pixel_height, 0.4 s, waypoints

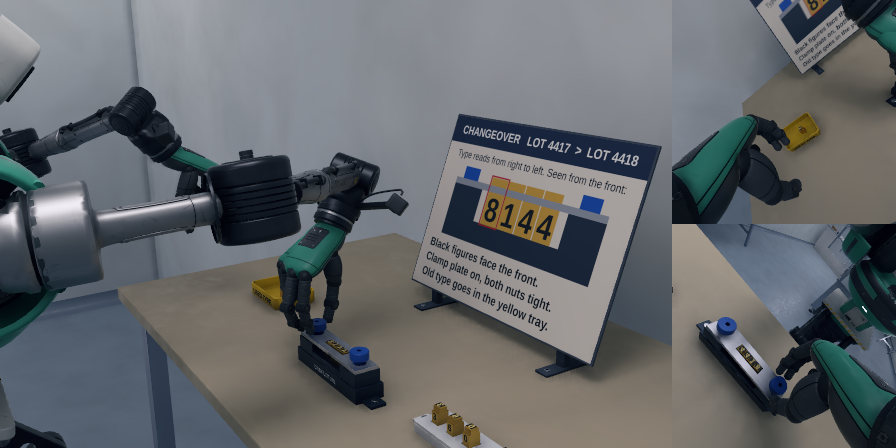R -44 443 1085, 0 100 1, -69 1 -72, 30, tips 15 24 125, 24 69 126, 6 69 125, -10 40 66, -21 39 59. L -227 346 1290, 0 100 -1, -87 0 -49, 51, tips 15 -14 124, 23 -80 126, 6 -79 125, -10 -40 66, -21 -39 59. Base. Camera 511, -1 27 96, 100 4 0

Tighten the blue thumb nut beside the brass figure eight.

R316318068500502499477t500508500i500492500m500495500r500501498l500500499 L208221165500499500501t500500500i501500500m501500500r500500500l500500499 B500500500
